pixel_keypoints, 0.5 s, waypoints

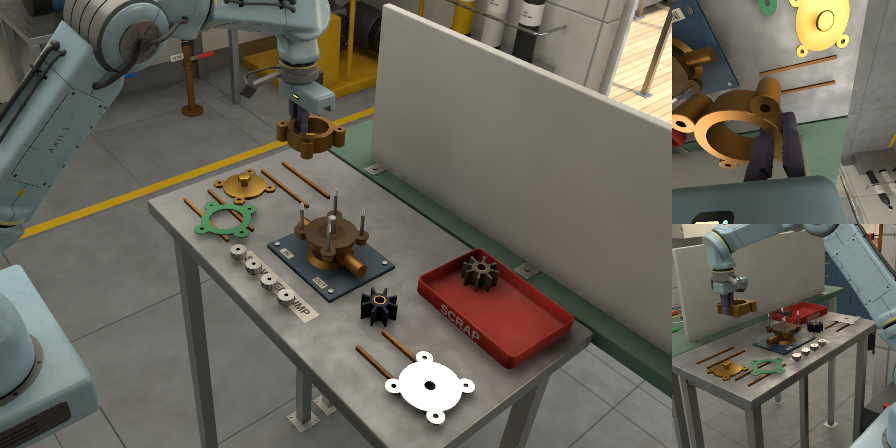R -68 -175 1166, -5 79 61, -63 -50 60, 10. Base. Camera 717, 4 -80 -60

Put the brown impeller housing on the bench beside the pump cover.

R457310576459401574452393568 B500500500
